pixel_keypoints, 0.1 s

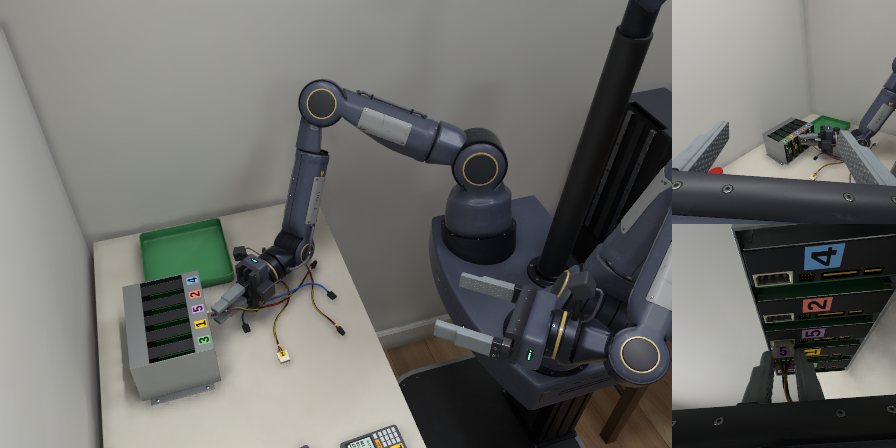R -226 172 1228, -61 55 -57, 0 72 69, 20. L 162 108 846, -90 -24 35, 43 -44 79, 110. Camera 1845, 0 -72 -69

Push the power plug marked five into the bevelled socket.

R419576496376623499377637493 L710659500
